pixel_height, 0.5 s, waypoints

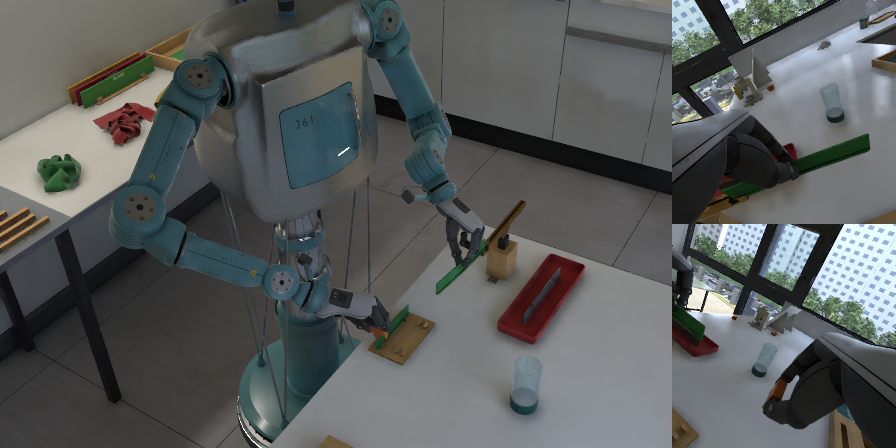R 24 1080 1115, 44 88 16, 86 -36 -37, 11, tips 15 26 124, 15 60 125, 7 45 63. L 213 1095 1322, -7 95 -31, -89 8 45, 0, tips 15 -42 125, 16 -55 125, 6 -45 63. Base. Camera 1263, -3 60 80, 100 5 0

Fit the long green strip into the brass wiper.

R377326182500500500489t501514496i503486495m500500500 L464259167502501505500t501492497i502508497m500500500 B500500500
